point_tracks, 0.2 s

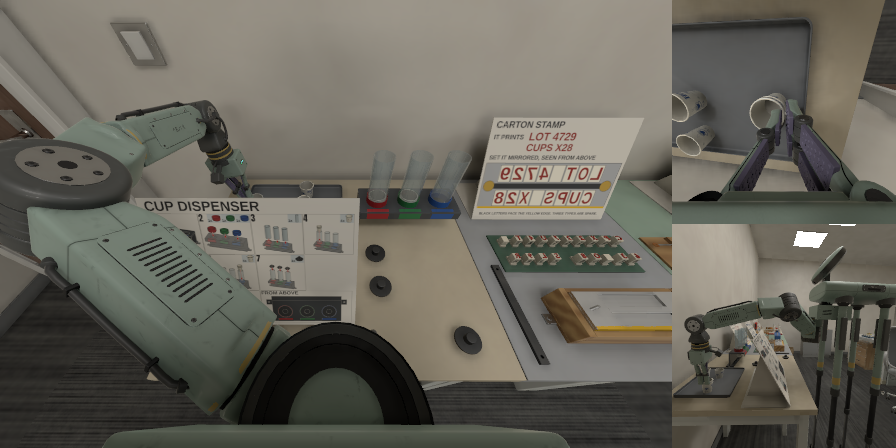R -280 -88 705, 15 64 76, -99 9 12, 5. Base. Head 0 50. Camera 555, 0 -64 -77
0: (226.3, 162.9, 0.615)
1: (249.8, 194.5, 0.704)
2: (242.2, 195.3, 0.707)
base: (0.000, 0.000, 0.000)
head: (0.000, 0.874)

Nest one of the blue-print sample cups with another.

0: (226.2, 163.1, 0.615)
1: (251.1, 194.5, 0.704)
2: (240.6, 195.7, 0.708)
